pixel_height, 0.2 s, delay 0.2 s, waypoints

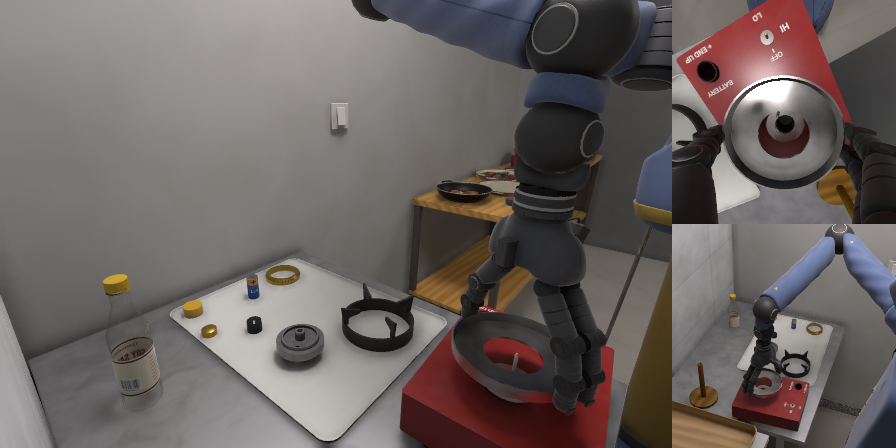R 230 301 379, 0 100 1, 34 1 -94, 148, tips 0 -87 178, 15 83 179, -15 84 178. Base. Camera 446, 0 33 94, 100 1 0

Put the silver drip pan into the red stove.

R512354126499499500485t500532506i500475505m500473505 B500500500
